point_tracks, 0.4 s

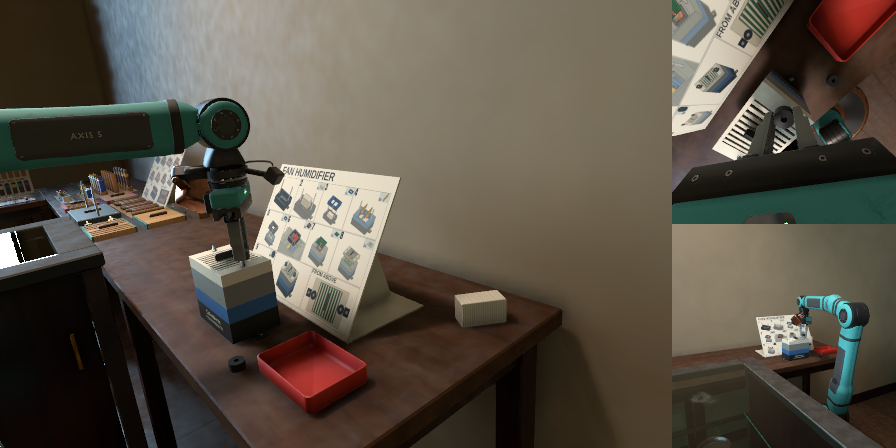R -171 48 793, 10 96 28, 2 28 -96, 26. Camera 407, -10 -96 -27
0: (229.0, 184.6, 0.759)
1: (242.4, 245.7, 0.815)
2: (237.6, 254.2, 0.770)

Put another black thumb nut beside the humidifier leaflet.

0: (228.6, 163.6, 0.822)
1: (240.4, 223.4, 0.865)
2: (236.9, 226.4, 0.846)
